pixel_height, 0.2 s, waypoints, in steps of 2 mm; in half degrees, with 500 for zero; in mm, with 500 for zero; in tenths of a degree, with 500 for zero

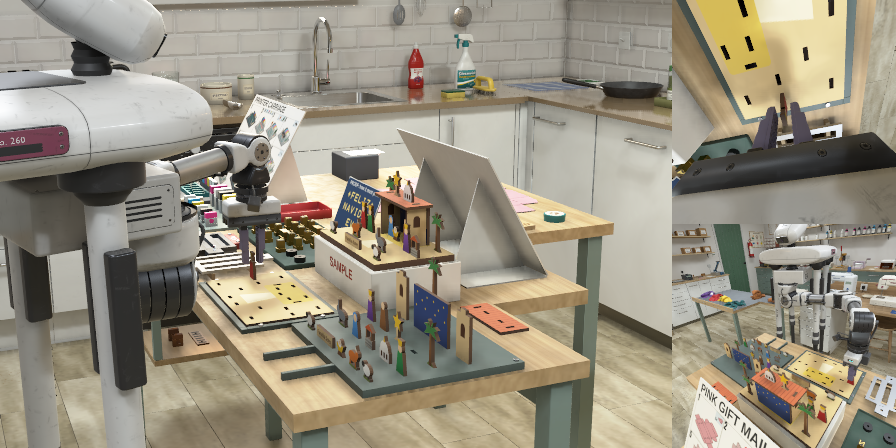R -178 575 1978, -1 100 0, -93 -1 -37, 19. Base. Camera 1483, 0 25 97, 100 1 0

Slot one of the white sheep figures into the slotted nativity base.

R255235479500500500500 B500500500
